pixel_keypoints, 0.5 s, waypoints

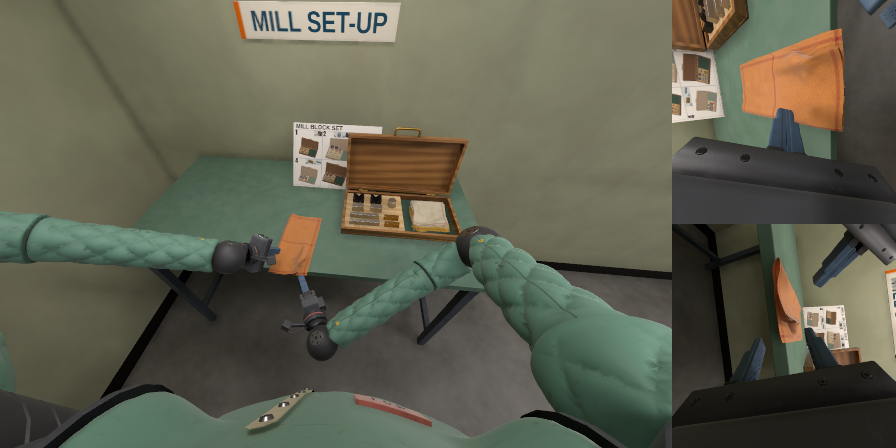R -113 211 773, -36 -56 75, -6 -78 -62, 56. L -213 94 794, 37 3 93, -36 93 11, 0. Base. Head 3 47. Camera 1585, 0 -68 -74

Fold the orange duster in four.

R476634500 L433522578449532566451524571 E501499
